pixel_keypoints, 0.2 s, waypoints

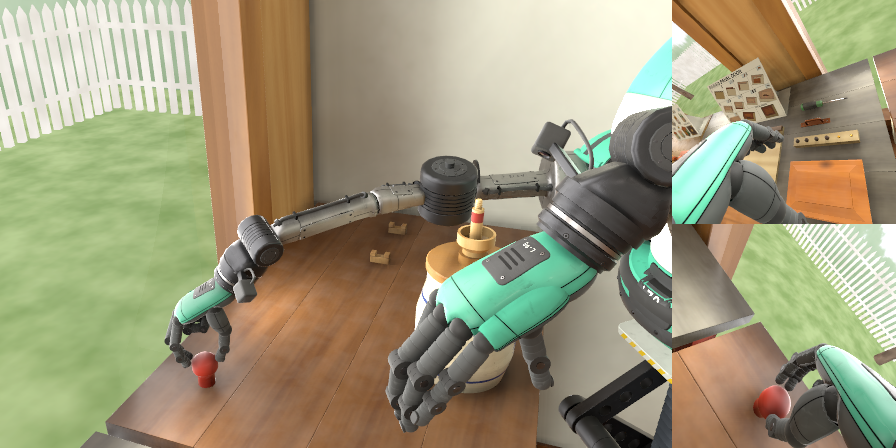R -214 212 957, 1 90 43, -100 5 -6, 37, tips 15 21 124, 24 73 126, 6 73 126, -10 40 66, -21 40 60. L 108 127 469, 1 91 43, 98 -8 16, 96, tips 15 12 123, 21 -106 124, 4 -106 125, -13 -107 122, -28 -104 102. Base. Camera 652, -1 -91 -42

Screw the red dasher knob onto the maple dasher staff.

R360607503381700503355702504t500503500i500497500m500497500r500500500l500500500 L650538500 B500500500
